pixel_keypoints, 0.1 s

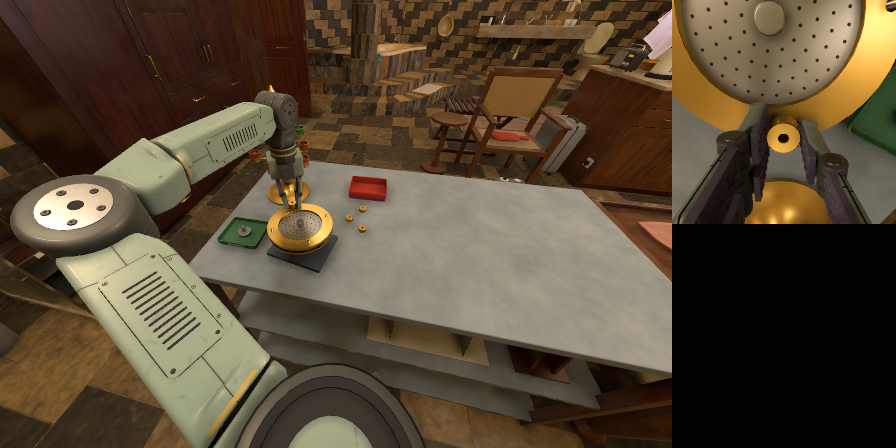R -128 -67 651, 0 72 70, -96 19 -21, 22. Base. Head -3 44. Camera 524, 0 -72 -69

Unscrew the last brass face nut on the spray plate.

R449409499458463500453467498 B500500500 E500500
